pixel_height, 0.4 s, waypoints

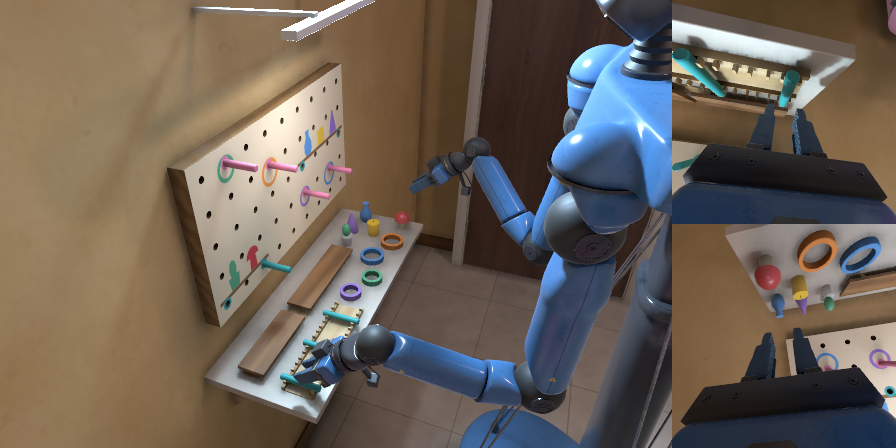R 213 771 1385, -69 65 31, -41 0 -91, 27. L -108 886 768, -68 67 30, -41 0 -91, 27. Base. Camera 949, -2 54 84, 100 5 0

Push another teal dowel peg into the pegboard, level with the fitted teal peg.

R415185178 L303380028 B500500500
